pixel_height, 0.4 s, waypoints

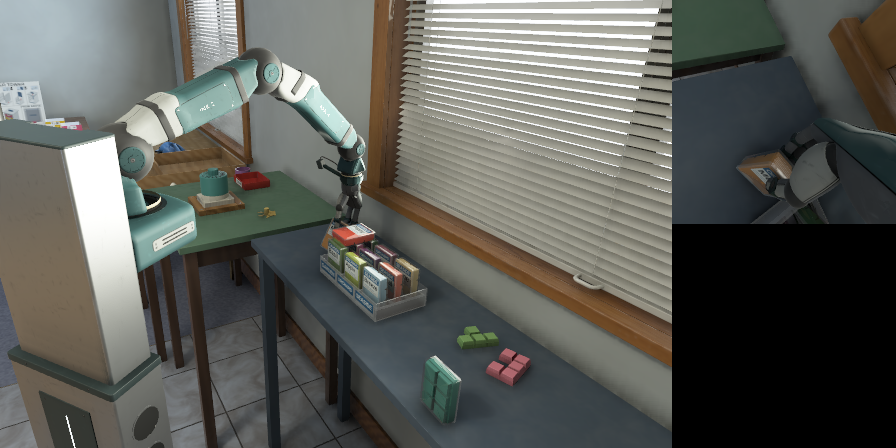R 22 560 1280, -34 83 -45, 52 56 65, 19, tips 16 30 123, 22 64 124, 5 65 125. Base. Camera 643, 1 39 92, 100 -2 0

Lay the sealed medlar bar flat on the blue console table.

R340229071499500501504t500497500i500503500m500504500
